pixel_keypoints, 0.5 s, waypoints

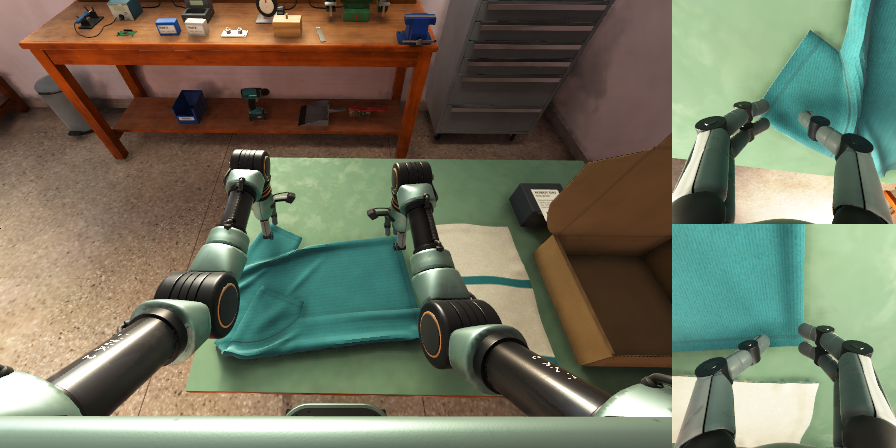R 159 39 823, 1 58 82, -11 -81 57, 31, tips 0 -25 146, 12 23 147, -12 24 147. L -184 11 841, 0 58 81, 12 81 -58, 32, tips 0 25 146, 12 -24 147, -12 -24 147. Base. Head 0 54. Camera 729, 0 -58 -81

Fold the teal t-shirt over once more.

R563487517559539512554512517t500500500i500500500m500500500 L426470518t500500500i500500500m500500500 B500500500
